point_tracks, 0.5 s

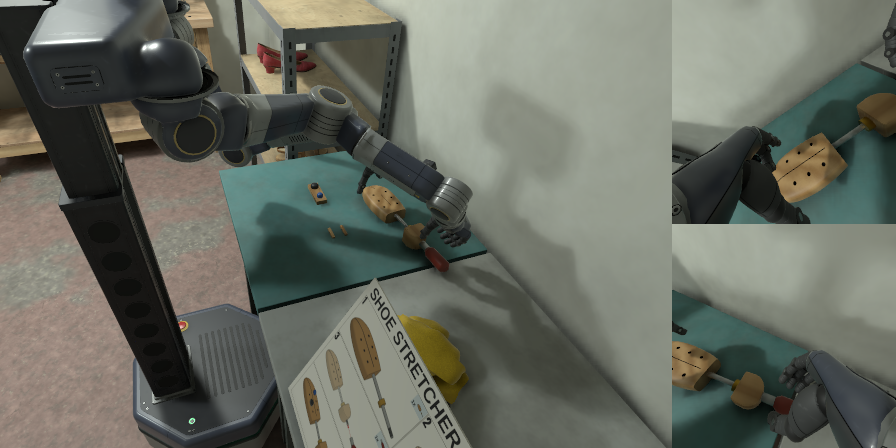R 239 22 1012, -35 47 81, 88 -14 46, 41, tips 15 18 124, 21 74 125, 4 75 125, -13 75 121, -28 77 110. L 120 -110 1171, -4 75 66, -90 27 -35, 72, tips 15 12 123, 15 -106 124, 6 -44 78, -10 -40 67, -22 -38 62. Base. Camera 1556, 4 -76 -65
0: (462.0, 207.5, 0.915)
1: (422.9, 234.1, 0.998)
2: (442.3, 230.4, 1.026)
3: (0.015, 0.018, 0.124)
4: (0.021, 0.074, 0.125)
5: (0.004, 0.075, 0.125)
6: (-0.013, 0.075, 0.121)
7: (-0.028, 0.077, 0.110)
10: (382.2, 147.1, 1.091)
11: (363.2, 188.0, 1.154)
12: (391.2, 180.5, 1.187)
13: (0.015, 0.012, 0.123)
14: (0.015, -0.106, 0.124)
15: (0.006, -0.044, 0.078)
16: (-0.010, -0.040, 0.067)
17: (-0.022, -0.038, 0.062)
base: (0.000, 0.000, 0.000)

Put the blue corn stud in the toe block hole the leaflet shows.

0: (462.0, 207.6, 0.915)
1: (423.0, 234.1, 0.998)
2: (442.3, 230.4, 1.026)
4: (0.021, 0.075, 0.125)
7: (-0.028, 0.077, 0.109)
10: (377.9, 147.0, 1.093)
11: (362.9, 186.8, 1.160)
12: (383.8, 181.3, 1.184)
13: (0.015, -0.007, 0.120)
14: (0.015, -0.094, 0.126)
15: (0.006, -0.043, 0.075)
17: (-0.022, -0.039, 0.059)
